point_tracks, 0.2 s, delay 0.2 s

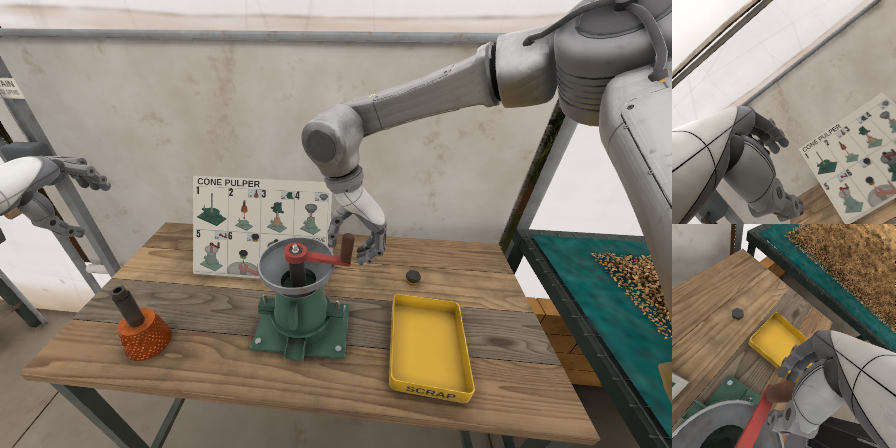R 24 44 610, -35 74 57, 93 34 14, 45, tips 14 20 134, 25 81 135, 6 82 135, -11 82 131. L -418 -29 509, 6 35 93, -9 93 -34, 69, tips 12 -8 134, 25 -94 136, 6 -94 135, -11 -95 131. Base. Head -9 36. Camera 1537, 0 -81 -58
0: (371.9, 198.1, 0.542)
1: (331.8, 239.5, 0.606)
2: (361.6, 250.1, 0.615)
3: (0.014, 0.020, 0.134)
4: (0.025, 0.081, 0.135)
5: (0.006, 0.082, 0.135)
6: (-0.011, 0.082, 0.131)
10: (11.3, 169.2, 0.396)
11: (76.9, 230.8, 0.493)
12: (96.6, 182.5, 0.524)
13: (0.012, -0.008, 0.134)
14: (0.025, -0.094, 0.136)
15: (0.006, -0.094, 0.135)
16: (-0.011, -0.095, 0.131)
base: (0.000, 0.000, 0.000)
head: (-0.152, 0.620)

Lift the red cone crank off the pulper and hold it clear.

0: (371.9, 198.0, 0.542)
1: (337.3, 241.4, 0.608)
2: (356.1, 248.0, 0.613)
3: (0.016, 0.033, 0.134)
4: (0.025, 0.068, 0.135)
5: (0.006, 0.069, 0.135)
6: (-0.011, 0.068, 0.131)
10: (11.4, 169.2, 0.397)
11: (76.9, 230.9, 0.494)
12: (96.6, 182.5, 0.524)
13: (0.011, -0.009, 0.134)
15: (0.006, -0.093, 0.135)
16: (-0.011, -0.095, 0.132)
